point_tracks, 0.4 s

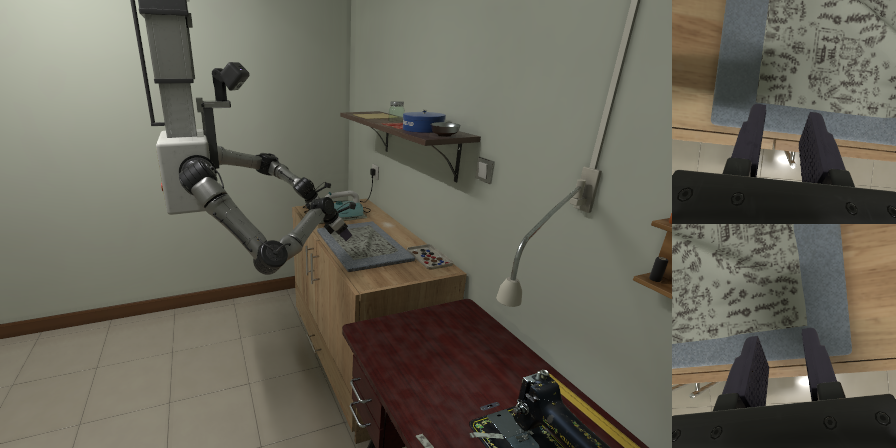R 40 44 1670, 55 66 51, 38 35 -86, 33. L -55 -54 1910, 56 68 47, 31 36 -88, 32. Base. Camera 1608, 0 -93 -38
0: (328.7, 214.5, 1.608)
1: (342.0, 231.1, 1.692)
2: (346.9, 235.8, 1.647)
10: (309.0, 194.5, 1.853)
11: (325.2, 213.8, 1.887)
12: (322.2, 210.2, 1.933)
base: (0.000, 0.000, 0.000)

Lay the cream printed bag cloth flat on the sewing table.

0: (336.8, 224.9, 1.641)
1: (349.1, 241.1, 1.725)
2: (354.1, 245.8, 1.679)
10: (316.3, 203.7, 1.886)
11: (331.7, 222.8, 1.920)
12: (328.6, 219.0, 1.966)
